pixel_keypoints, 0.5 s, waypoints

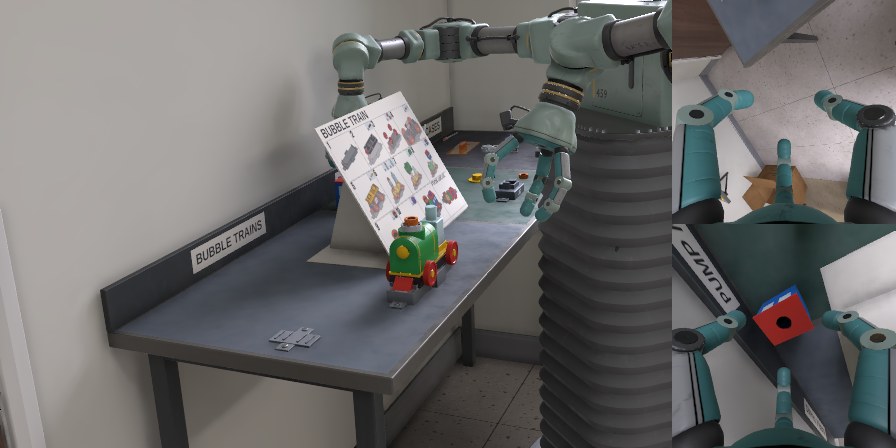R 37 -154 2044, 2 95 31, 14 30 -94, 90, tips 0 -53 147, 46 27 146, -46 26 146. L 269 -29 1287, -34 94 7, 42 9 90, 73, tips 0 45 147, 39 -22 146, -39 -22 147. Base. Camera 566, -7 -95 -29

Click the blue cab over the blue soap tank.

R514365509513432510522449507t500501500i500500500m500500500 L711353500689474502673464499t500500500i500500500m499500500
